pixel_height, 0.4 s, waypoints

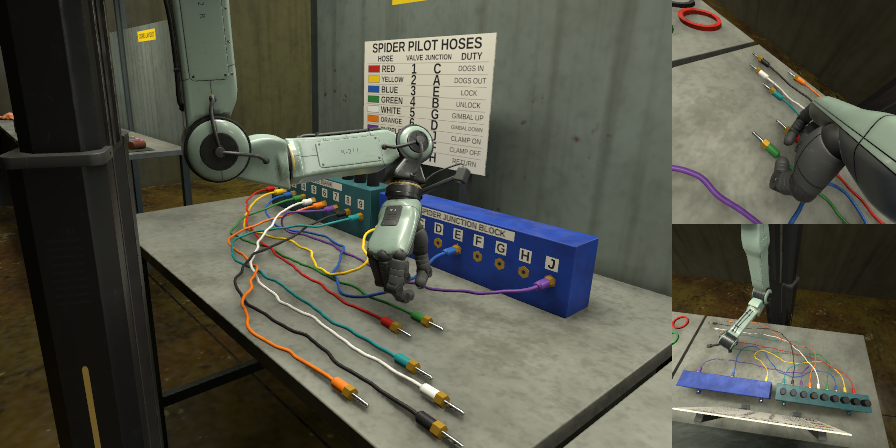R 136 371 805, 27 96 0, -58 16 -80, 11, tips 22 35 129, 23 78 130, 8 52 89, -14 48 79. Base. Camera 415, 0 29 96, 100 0 0

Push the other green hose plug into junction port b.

R418319003496507515501t500500500i500499500m500500500r500500500 B500500500
